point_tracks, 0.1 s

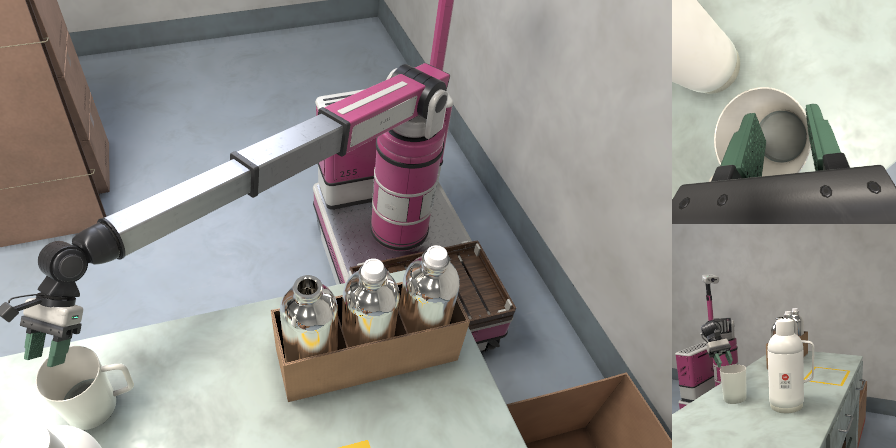R -558 252 1124, -20 98 3, -95 -20 23, 42. Camera 1997, 0 -67 -74
0: (56.0, 293.3, 1.121)
1: (57.9, 358.4, 1.117)
2: (31.0, 350.3, 1.131)

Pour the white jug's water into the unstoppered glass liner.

0: (52.8, 295.0, 1.130)
1: (54.4, 359.6, 1.126)
2: (27.9, 351.4, 1.141)
